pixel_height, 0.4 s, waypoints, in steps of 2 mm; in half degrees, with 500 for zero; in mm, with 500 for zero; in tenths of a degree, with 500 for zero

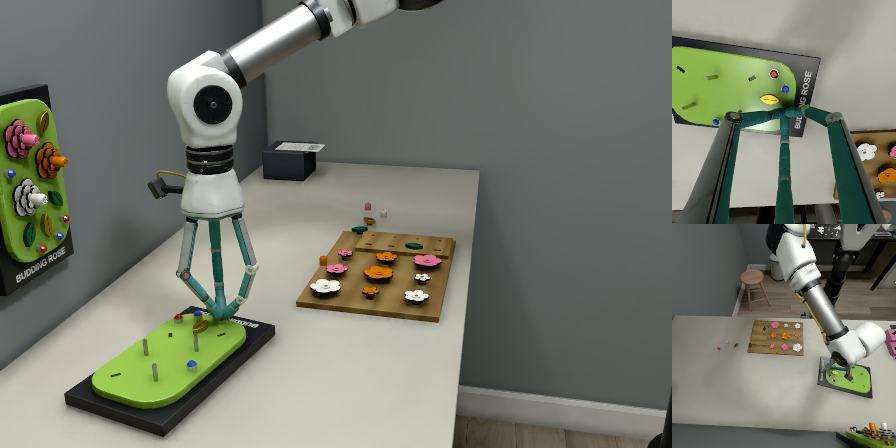R -163 429 816, 0 100 0, 74 1 67, 0, tips 0 -3 200, 5 4 200, -5 4 200. Base. Camera 1260, 0 35 94, 100 1 0

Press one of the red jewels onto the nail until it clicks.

R221315411500500500500t500508497i491494496m510492495 B500500500
